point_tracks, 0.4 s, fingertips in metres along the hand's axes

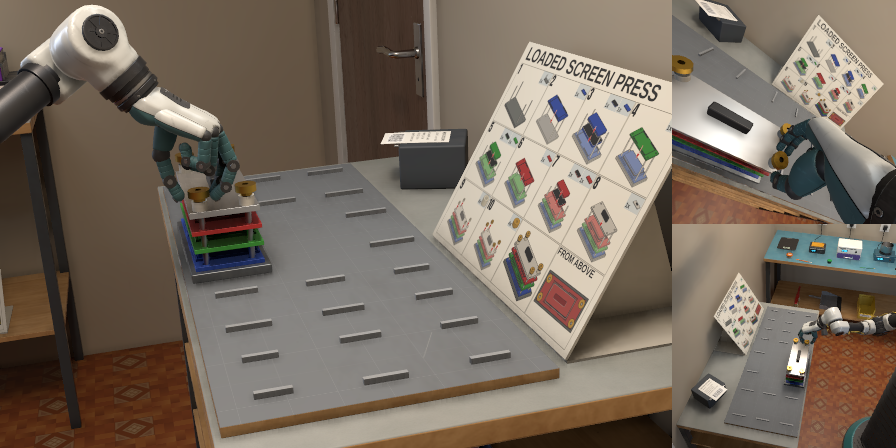R -176 -43 1219, 6 95 32, 99 -10 10, 31, tips 15 24 124, 24 69 125, 6 70 126, -10 41 60, -22 40 55. Base. Camera 1327, -7 -95 -32
0: (185.0, 94.5, 1.181)
1: (175.2, 190.5, 1.216)
2: (215.7, 186.7, 1.222)
3 thumb: (0.015, 0.024, 0.124)
4 index: (0.024, 0.069, 0.125)
5 middle: (0.006, 0.070, 0.126)
6 ring: (-0.010, 0.041, 0.060)
7 little: (-0.022, 0.040, 0.055)
base: (0.000, 0.000, 0.000)

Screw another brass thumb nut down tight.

0: (185.4, 93.9, 1.182)
1: (175.4, 189.8, 1.218)
2: (216.2, 186.0, 1.223)
4 index: (0.023, 0.070, 0.125)
5 middle: (0.006, 0.071, 0.126)
6 ring: (-0.010, 0.039, 0.064)
7 little: (-0.021, 0.039, 0.059)
